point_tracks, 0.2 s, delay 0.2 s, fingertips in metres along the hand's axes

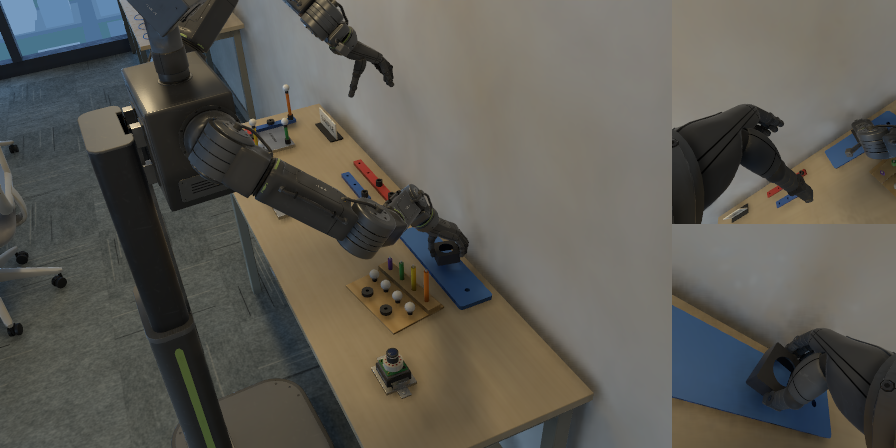R 279 69 1616, 9 81 58, 99 -16 7, 53, tips 13 8 105, 18 74 105, 3 74 105, -10 74 102, -23 70 91. L 80 -310 1440, 9 81 58, -90 32 -29, 81, tips 13 10 103, 18 -89 104, 3 -90 105, -11 -90 102, -24 -88 86. Base. Camera 1079, -9 -81 -58
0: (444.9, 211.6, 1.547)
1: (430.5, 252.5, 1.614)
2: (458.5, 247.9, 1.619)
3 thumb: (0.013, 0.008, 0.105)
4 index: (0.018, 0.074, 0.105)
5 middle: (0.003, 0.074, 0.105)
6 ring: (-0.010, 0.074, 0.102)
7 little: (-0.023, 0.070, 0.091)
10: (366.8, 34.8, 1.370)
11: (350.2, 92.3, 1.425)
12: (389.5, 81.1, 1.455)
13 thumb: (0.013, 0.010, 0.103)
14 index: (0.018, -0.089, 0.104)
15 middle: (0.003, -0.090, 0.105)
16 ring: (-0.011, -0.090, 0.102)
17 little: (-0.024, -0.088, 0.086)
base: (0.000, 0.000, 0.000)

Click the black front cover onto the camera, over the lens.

0: (445.0, 184.0, 1.499)
1: (434.1, 228.3, 1.561)
2: (455.2, 221.9, 1.575)
3 thumb: (0.014, 0.027, 0.102)
4 index: (0.018, 0.062, 0.105)
5 middle: (0.003, 0.069, 0.105)
6 ring: (-0.010, 0.072, 0.102)
7 little: (-0.023, 0.070, 0.092)
10: (366.7, 34.7, 1.370)
11: (350.2, 92.2, 1.425)
12: (389.5, 81.0, 1.455)
